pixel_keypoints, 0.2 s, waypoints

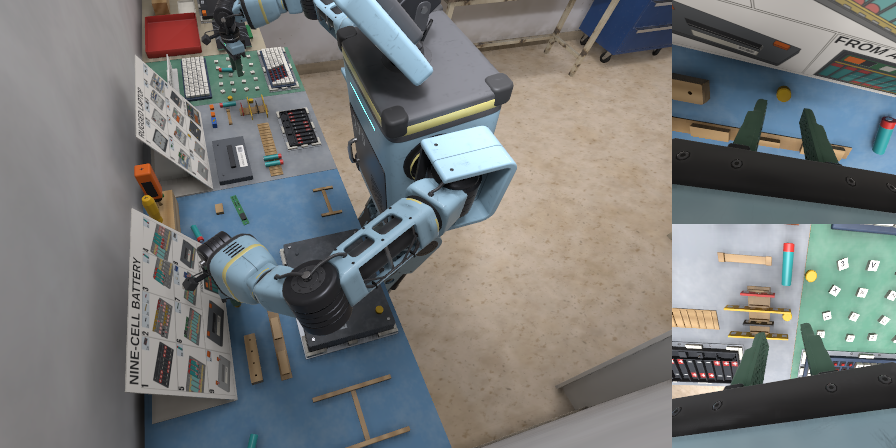R -372 -580 1434, -3 57 82, -56 -69 46, 38. L -265 183 1001, -4 59 81, -27 -78 56, 38. Base. Camera 988, 5 -59 -81

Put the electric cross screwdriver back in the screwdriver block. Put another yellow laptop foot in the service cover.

R404243540410293537407280538 L390573506397592505400621505 B500500500
